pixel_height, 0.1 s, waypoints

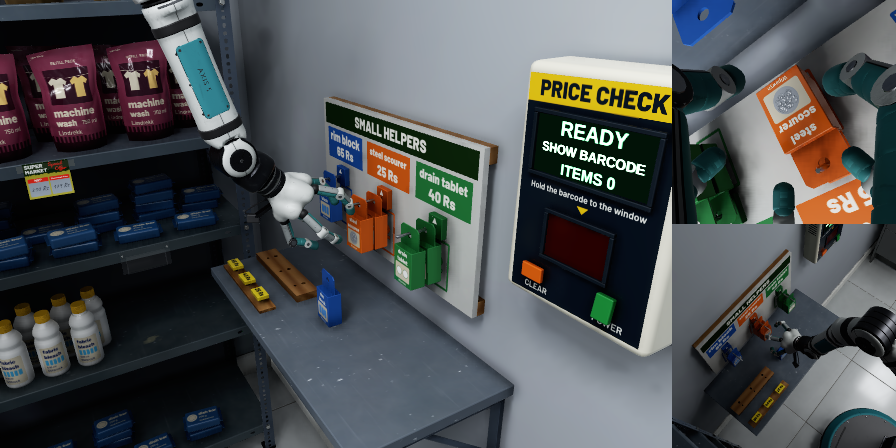R -30 438 1020, 64 68 35, 59 -73 34, 91, tips 0 -53 147, 51 -16 146, 32 43 146, -32 43 146, -51 -17 146. Base. Camera 663, -1 40 92, 100 3 0

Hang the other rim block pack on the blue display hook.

R315241189500499501501i500500500m500500500r500500500l500500500 B500500500
